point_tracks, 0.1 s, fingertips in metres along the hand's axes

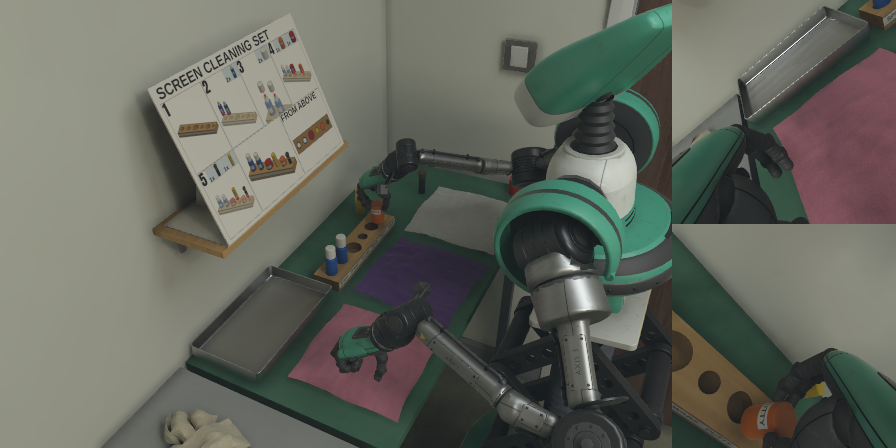R 106 -49 1690, 19 66 73, -86 -25 44, 28, tips 15 24 124, 23 66 125, 6 68 125, -10 43 56, -22 42 51. L 52 282 1237, 7 81 58, 87 24 -43, 47, tips 15 -16 124, 24 -77 125, 7 -78 125, -10 -40 66, -22 -39 60. Base. Camera 1029, -5 -82 -57
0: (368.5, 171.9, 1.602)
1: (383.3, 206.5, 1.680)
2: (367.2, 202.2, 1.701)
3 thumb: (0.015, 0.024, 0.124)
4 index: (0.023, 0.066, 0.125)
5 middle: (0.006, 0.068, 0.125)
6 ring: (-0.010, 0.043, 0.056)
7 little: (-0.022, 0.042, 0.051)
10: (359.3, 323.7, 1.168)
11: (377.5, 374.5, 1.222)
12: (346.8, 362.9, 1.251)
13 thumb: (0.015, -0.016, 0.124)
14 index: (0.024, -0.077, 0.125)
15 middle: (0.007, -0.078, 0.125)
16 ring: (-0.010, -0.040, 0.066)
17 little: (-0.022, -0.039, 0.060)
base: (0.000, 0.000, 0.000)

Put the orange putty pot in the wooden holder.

0: (364.6, 173.9, 1.600)
1: (377.0, 207.8, 1.681)
2: (365.9, 204.9, 1.695)
3 thumb: (0.016, 0.044, 0.118)
4 index: (0.022, 0.057, 0.122)
5 middle: (0.006, 0.058, 0.121)
7 little: (-0.021, 0.042, 0.051)
10: (359.3, 323.7, 1.168)
11: (377.6, 374.4, 1.222)
12: (346.9, 362.9, 1.251)
14 index: (0.024, -0.078, 0.125)
16 ring: (-0.010, -0.040, 0.065)
17 little: (-0.022, -0.039, 0.059)
